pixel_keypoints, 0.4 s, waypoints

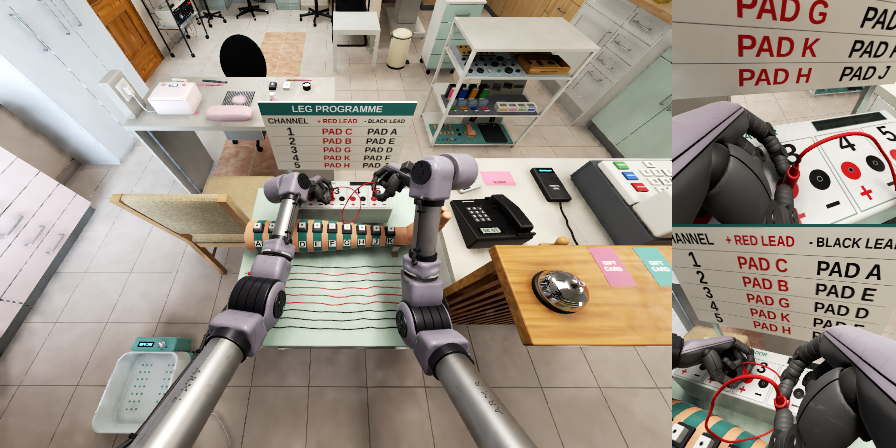R 108 -87 635, -58 54 62, -4 -77 63, 1, tips 15 35 109, 22 56 110, 5 46 62, -12 43 55, -28 40 50. L -16 -96 811, 65 48 59, -6 81 -59, 0, tips 15 -35 109, 22 -55 109, 5 -45 63, -12 -43 55, -28 -40 50. Base. Head 0 60. Camera 1579, 0 -50 -87

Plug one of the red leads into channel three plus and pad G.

R569410500537456504536451496t503510496i499490493m500500500r500500500l500500500 L471435509495468501495459509t502490495i499509495m500500500r500500500l500500501 B500500500 E501500
